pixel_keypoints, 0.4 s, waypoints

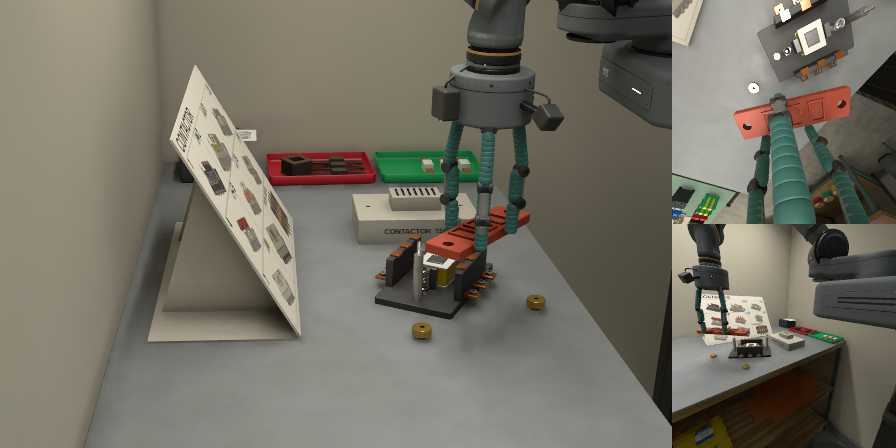R 181 4 1205, -2 94 35, 14 -34 93, 71. Base. Camera 1427, 1 -93 -36

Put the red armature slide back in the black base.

R612343587612486591602455580 B500500500
